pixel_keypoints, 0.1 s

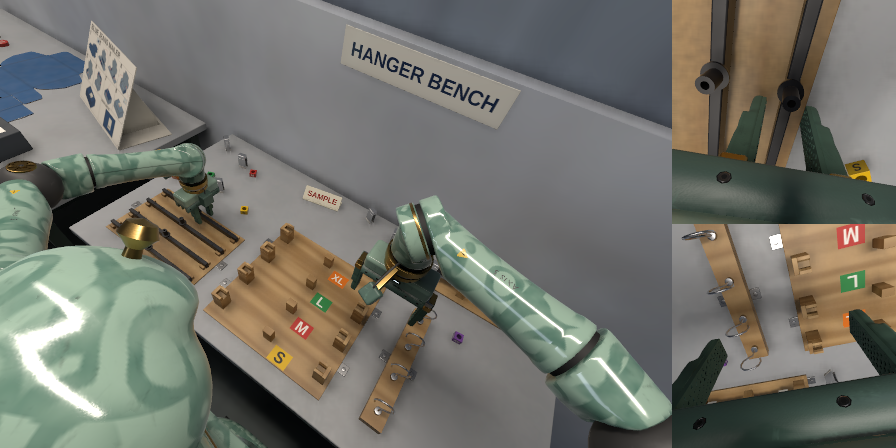R 88 139 559, -14 63 76, -83 -49 26, 110. L -395 -25 910, -14 63 76, 54 -60 60, 32. Base. Camera 751, 14 -63 -76

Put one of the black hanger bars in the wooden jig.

R567560500 L360444505375480504362495505 B500500500
